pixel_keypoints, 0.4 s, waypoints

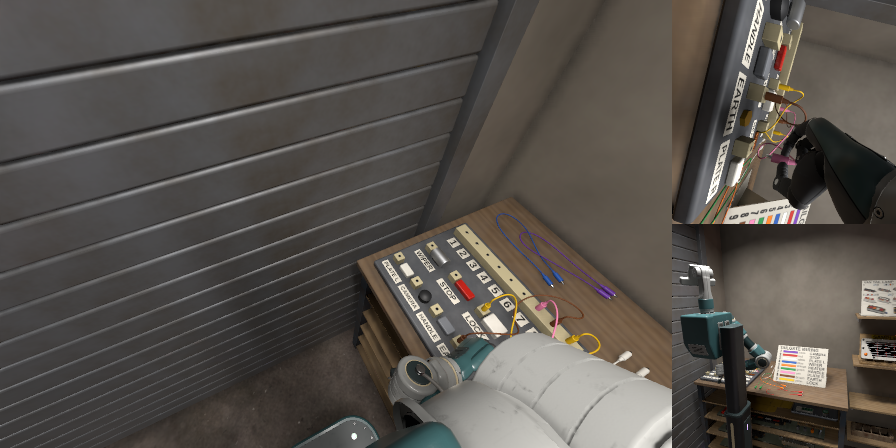R 331 304 577, 83 54 12, 42 -76 49, 2, tips 18 34 107, 20 56 108, 6 46 63, -10 43 55, -22 42 51. Base. Head -25 52. Camera 1593, 0 -62 -79

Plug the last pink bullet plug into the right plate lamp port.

R612687534658732536658720529t501509496i501492495m500499500r500500500l501499501 B500500500 E500500
